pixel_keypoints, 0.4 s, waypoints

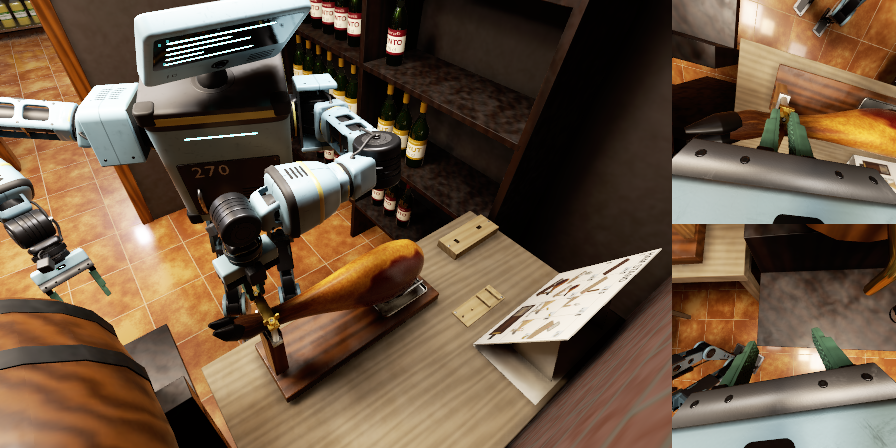R -600 189 894, 39 85 35, -66 52 -54, 75. L -167 139 762, 0 70 71, 79 -44 43, 13. Base. Camera 942, 1 -71 -70

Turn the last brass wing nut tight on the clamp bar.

R222554500 L409543500424596496415603504 B500500500
